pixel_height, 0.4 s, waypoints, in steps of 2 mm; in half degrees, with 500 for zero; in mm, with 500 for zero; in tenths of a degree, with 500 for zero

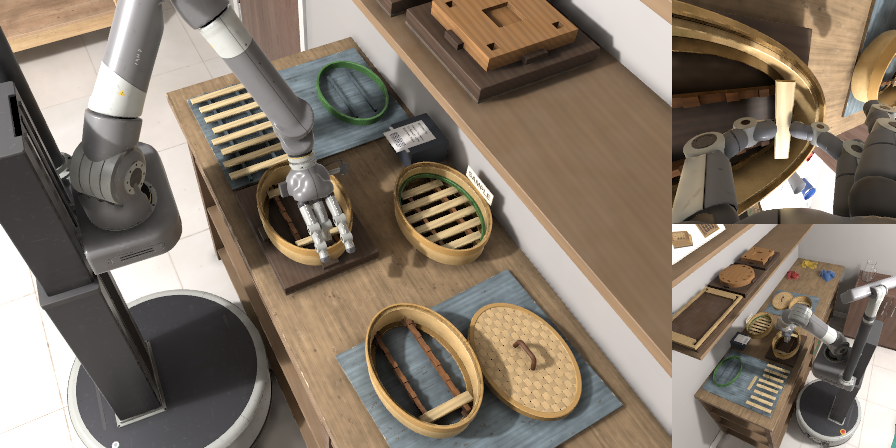R -41 1238 922, 20 87 -45, 36 -49 -79, 14, tips 0 -21 158, 30 108 169, 0 17 161, -30 109 169. Base. Camera 2134, 0 79 61, 100 0 0

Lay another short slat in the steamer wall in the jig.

R320239440500500500486t500503499i500500500m500495498r500500500 B500500500
